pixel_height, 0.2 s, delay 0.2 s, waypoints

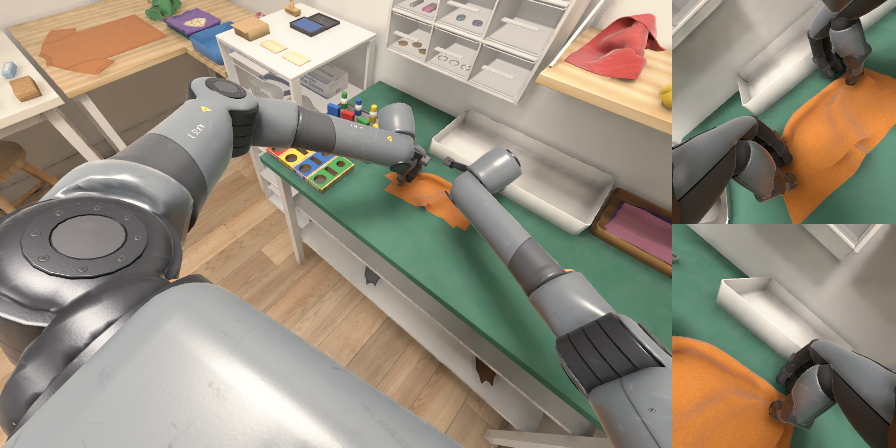R 369 592 492, 2 100 3, 67 -3 74, 25, tips 17 25 124, 25 66 125, 6 66 125, -14 67 121. L 192 592 551, -9 99 -12, -69 -15 -71, 14, tips 17 -31 124, 25 -61 124, 6 -62 124, -14 -63 121. Base. Camera 610, 0 83 56, 100 0 0

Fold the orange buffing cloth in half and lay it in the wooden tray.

R473196014500500499489t501510498i500495499m500496499r501493500 L403179014499500500501t500500500i500497501m500499501r500500500 B500500500
